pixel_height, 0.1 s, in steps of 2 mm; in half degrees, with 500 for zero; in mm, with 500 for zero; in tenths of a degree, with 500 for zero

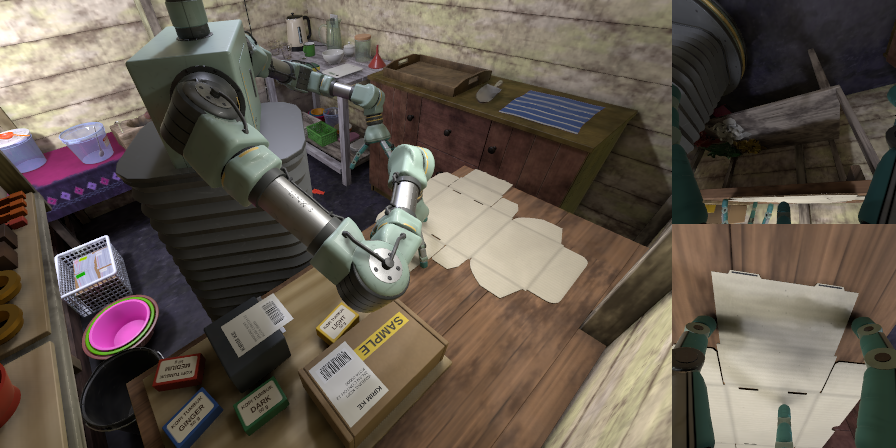R 146 602 575, 7 99 7, -32 -5 95, 142, tips 0 -88 144, 75 45 144, -75 43 144. L 127 650 997, 14 90 -41, 67 22 71, 142, tips 0 109 127, 95 -55 129, -95 -55 129. Base. Camera 1435, -4 68 73, 100 6 0

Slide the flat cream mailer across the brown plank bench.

R403237415500483500500t500501500i499498501m500500500 L381165393500500500500t500500500i501501500m499501500 B500500500
